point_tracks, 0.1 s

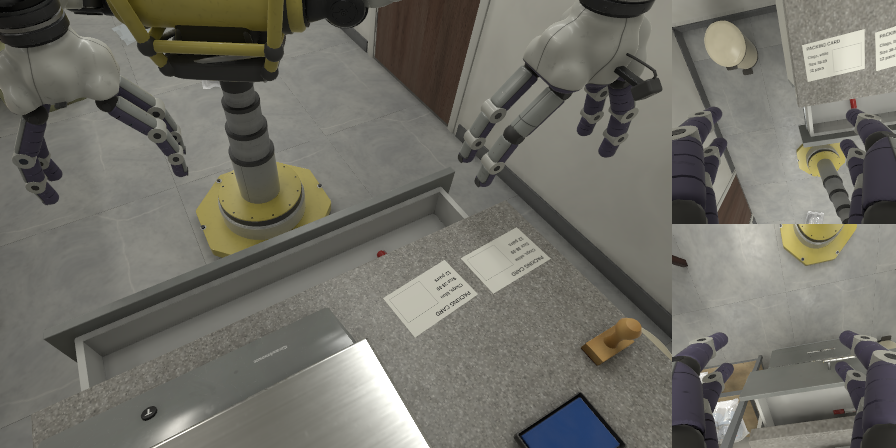R -384 -98 714, 1 63 78, 95 -24 18, 187, tips 29 -107 235, 29 106 235, -29 106 235, -29 -106 235. L 343 -127 693, 1 62 79, -96 23 -17, 202, tips 29 117 235, 29 -117 234, -29 -117 234, -29 117 234. Camera 1439, -1 -62 -79
0: (80.1, 108.2, 0.621)
1: (49.8, 179.7, 0.695)
2: (175.2, 154.4, 0.733)
3: (0.029, -0.107, 0.235)
4: (0.029, 0.106, 0.235)
5: (-0.029, 0.106, 0.235)
6: (-0.029, -0.106, 0.235)
10: (569.4, 85.2, 0.599)
11: (479.1, 161.3, 0.674)
12: (594.1, 135.1, 0.712)
13: (0.029, 0.117, 0.235)
14: (0.029, -0.117, 0.234)
15: (-0.029, -0.117, 0.234)
16: (-0.029, 0.117, 0.234)

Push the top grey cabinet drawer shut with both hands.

0: (77.3, 116.3, 0.627)
1: (51.6, 189.0, 0.698)
2: (169.2, 162.8, 0.734)
3: (0.029, -0.101, 0.234)
4: (0.029, 0.096, 0.234)
5: (-0.029, 0.096, 0.234)
6: (-0.029, -0.096, 0.234)
10: (539.9, 81.1, 0.616)
11: (457.0, 157.4, 0.693)
12: (572.2, 130.1, 0.725)
